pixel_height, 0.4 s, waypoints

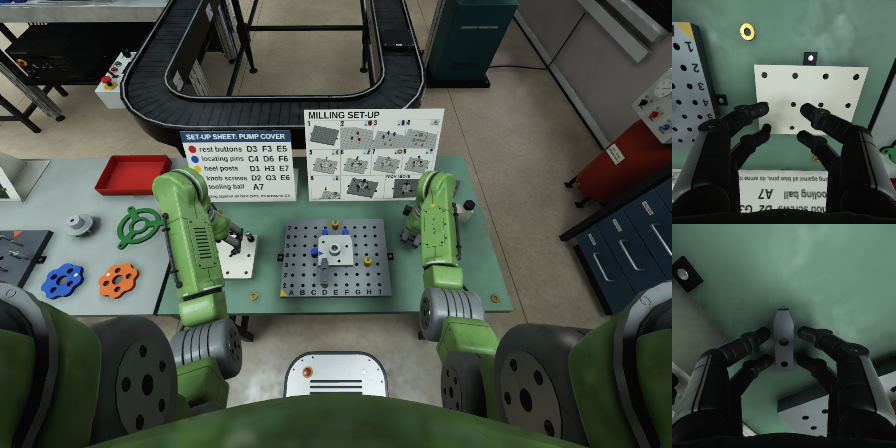R 245 794 414, 0 100 0, -46 0 -89, 30, tips 18 -22 147, 18 23 146, -18 23 146, -18 -22 146. L -304 689 330, 0 100 0, -100 0 -1, 34, tips 18 25 147, 18 -25 147, -18 -25 147, -18 25 147. Base. Head 0 60. Camera 809, 0 87 50, 100 0 0

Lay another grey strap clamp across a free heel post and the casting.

R411235013500500500491t500505500i500496500m500496500r500504500 L224244120500500500501t500501500i500500500m500500500r500500500 B500500500 E500500
